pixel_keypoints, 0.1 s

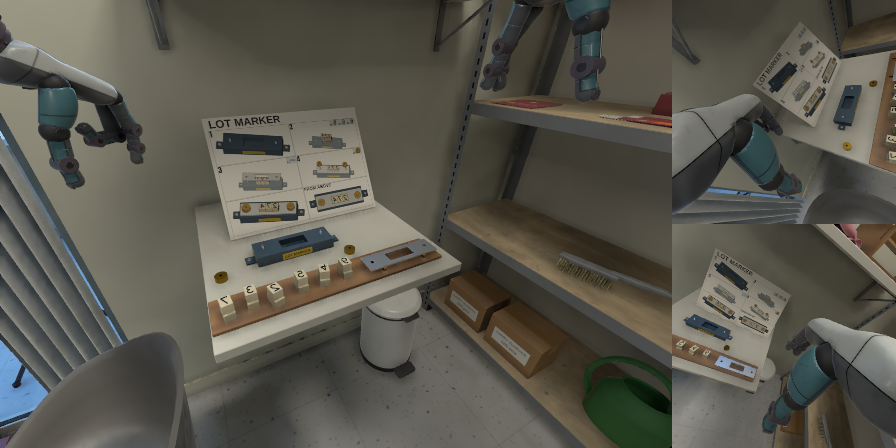R 262 -190 381, 0 86 51, -30 -49 82, 119, tips 21 -14 152, 30 130 154, 6 130 155. L -362 -97 456, -1 86 51, -26 49 -83, 58, tips 22 -3 153, 22 -109 155, 8 -54 93. Camera 397, 0 -86 -51

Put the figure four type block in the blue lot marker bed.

R736120497751287497659277498 L275300521282430540324413495t500489500i500510500m500500500
